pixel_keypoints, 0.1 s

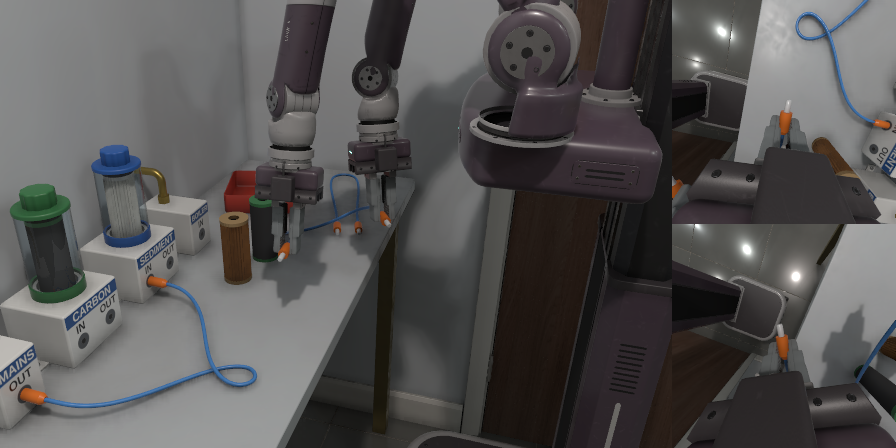R 78 -19 1049, 7 97 25, -97 12 -22, 14. L -76 31 968, -6 96 27, -98 -11 19, 14. Base. Camera 1382, 0 -90 -44

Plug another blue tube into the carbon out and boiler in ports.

R536346506541453500530453509 L451385477439500480451503479 B500500500
